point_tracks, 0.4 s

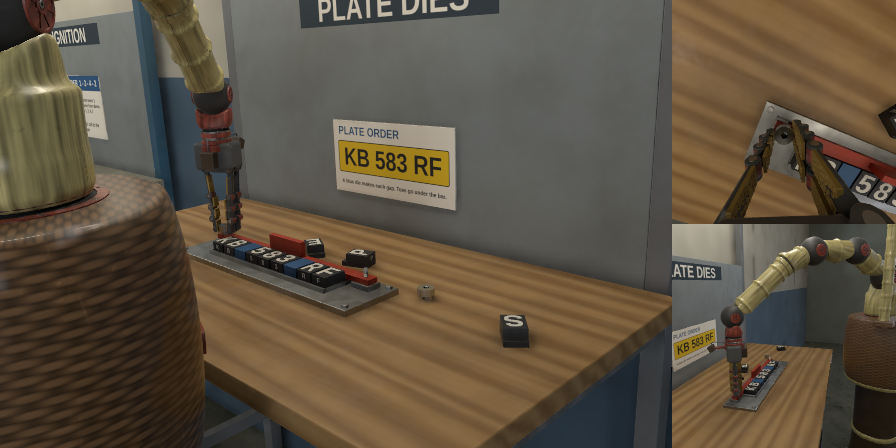R -245 -3 1480, 5 96 26, 93 5 -37, 28. Base. Camera 440, -6 -96 -27
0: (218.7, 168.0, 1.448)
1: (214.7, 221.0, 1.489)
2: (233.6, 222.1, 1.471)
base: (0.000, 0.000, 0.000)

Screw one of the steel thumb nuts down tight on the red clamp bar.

0: (218.5, 168.1, 1.449)
1: (219.9, 220.0, 1.496)
2: (228.5, 223.1, 1.465)
